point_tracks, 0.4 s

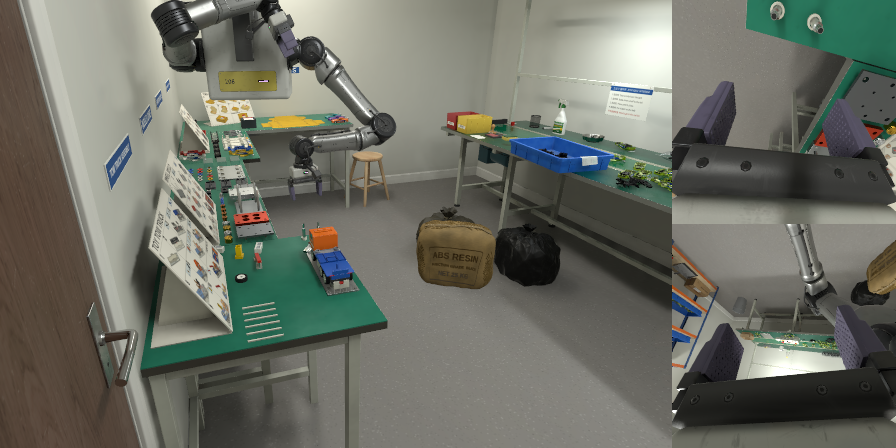R -154 -582 1412, 44 87 22, -20 -15 97, 94. L -110 -111 1557, 7 92 38, -94 19 -29, 89. Base. Camera 674, -1 -92 -40
0: (271.4, 12.1, 1.385)
1: (290.3, 43.0, 1.357)
2: (287.1, 51.7, 1.467)
10: (301.9, 160.7, 1.512)
11: (290.5, 195.3, 1.541)
12: (319.2, 190.3, 1.573)
base: (0.000, 0.000, 0.000)

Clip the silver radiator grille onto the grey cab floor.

10: (291.4, 170.5, 1.483)
11: (296.5, 206.7, 1.488)
12: (314.9, 196.2, 1.532)
